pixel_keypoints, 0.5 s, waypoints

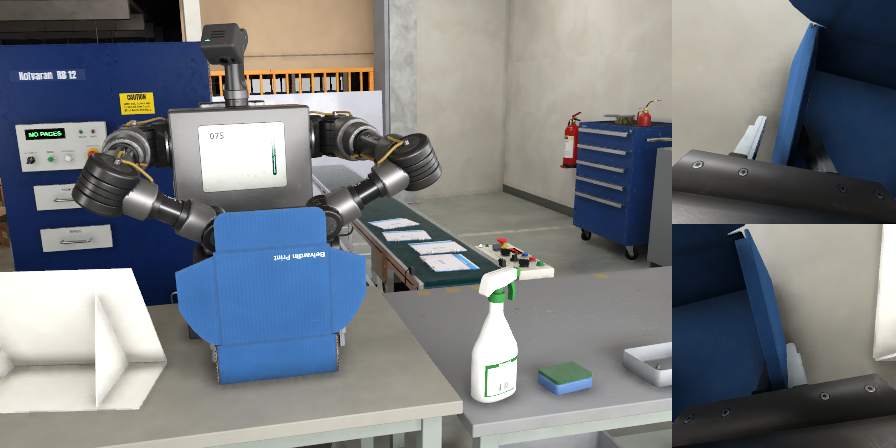R -252 286 1285, 7 100 0, -98 7 -17, 9. L -17 261 1318, 6 100 -3, -99 6 -16, 49. Base. Camera 626, -3 -97 -23

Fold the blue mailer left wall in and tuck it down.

R380618503390700500379701501 L488594500486675502499673498 B500500500
